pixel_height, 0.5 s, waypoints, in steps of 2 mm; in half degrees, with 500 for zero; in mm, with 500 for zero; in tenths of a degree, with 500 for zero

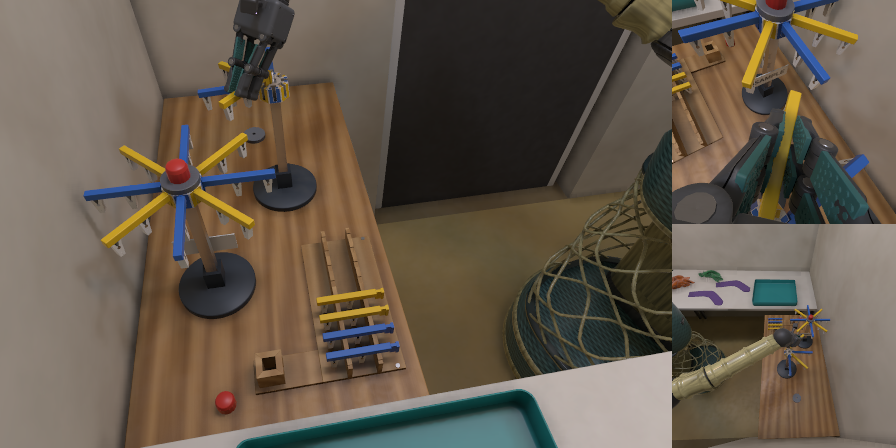R -161 453 700, -35 79 -51, -82 1 58, 11. Base. Camera 1497, 0 76 65, 100 0 0

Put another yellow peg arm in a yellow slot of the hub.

R239086521500499500489 B500500500
